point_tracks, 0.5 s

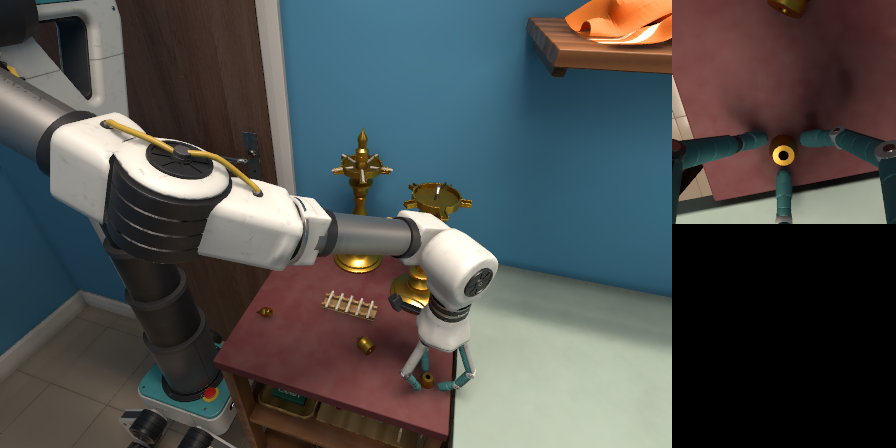R 173 291 654, 1 80 60, 86 -31 40, 36, tips 0 -25 200, 21 12 199, -21 12 199. Camera 638, -1 -80 -60
0: (437.8, 339.5, 0.583)
1: (415.6, 385.3, 0.643)
2: (438.2, 370.8, 0.666)
3: (0.000, -0.025, 0.200)
4: (0.021, 0.012, 0.199)
5: (-0.021, 0.012, 0.199)

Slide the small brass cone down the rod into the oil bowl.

0: (437.4, 340.0, 0.582)
1: (417.2, 384.5, 0.645)
2: (436.0, 372.5, 0.664)
3: (0.000, -0.020, 0.200)
4: (0.017, 0.009, 0.199)
5: (-0.017, 0.010, 0.199)
